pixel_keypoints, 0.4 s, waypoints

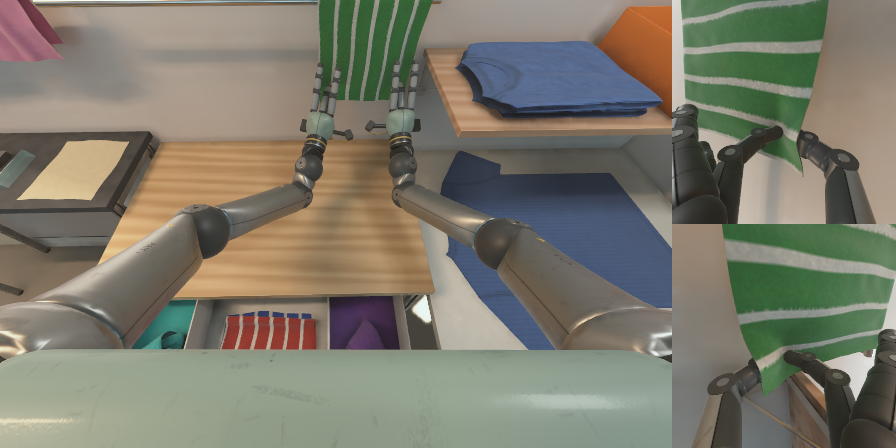R 172 -388 721, -4 -99 11, 0 -11 -99, 3, tips 0 -14 143, 23 100 131, 0 7 143, -23 100 131. L -17 -374 722, 25 -96 13, 0 14 99, 3, tips 0 12 143, 23 -95 135, 0 -8 144, -23 -93 137. Base. Head 0 57. Camera 1450, 0 -54 -84

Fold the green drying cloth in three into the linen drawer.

R562355498559298493560293504t500524487i500489508m500469481r500490507 L483361500493308505493298494t500503502i500492494m500494503r500490492 B500500500 E500499
